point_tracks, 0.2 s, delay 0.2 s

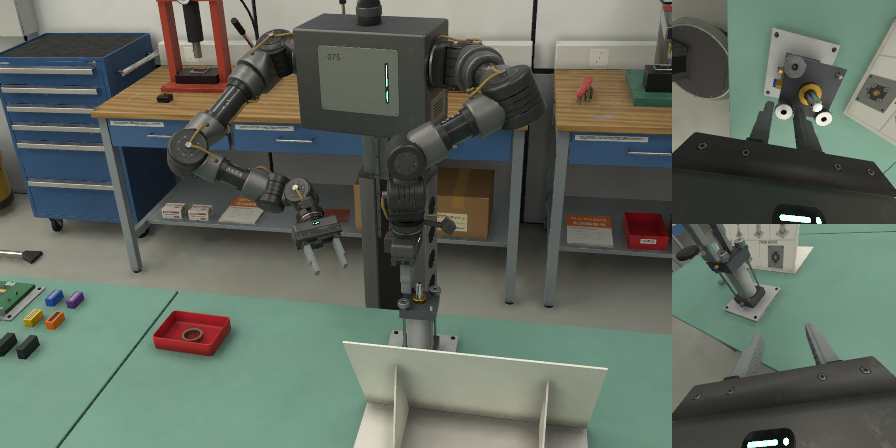R -14 97 1726, 34 80 -49, -93 22 -29, 58. L 152 124 1561, 6 88 47, -26 47 -85, 29. Camera 1018, -6 -88 -47
0: (312.3, 223.4, 1.785)
1: (344.5, 260.7, 1.737)
2: (313.3, 268.5, 1.714)
10: (406.0, 232.0, 1.505)
11: (405.0, 288.0, 1.541)
12: (409.0, 275.7, 1.582)

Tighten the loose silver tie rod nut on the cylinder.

0: (312.3, 223.3, 1.785)
1: (344.6, 260.7, 1.737)
2: (313.4, 268.5, 1.714)
10: (406.1, 232.0, 1.504)
11: (415.3, 286.2, 1.543)
12: (398.9, 277.4, 1.577)
